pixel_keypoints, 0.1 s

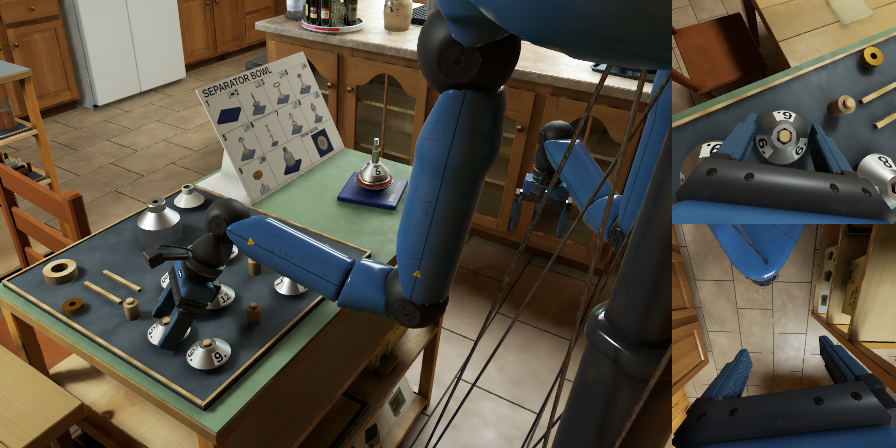R 473 7 1338, -2 86 51, -93 -20 31, 94. L -292 176 972, -53 81 26, -37 -50 79, 71. Base. Camera 1579, 2 -85 -53

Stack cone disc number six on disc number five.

R708435500 L361563495326623491332668499 B500500500
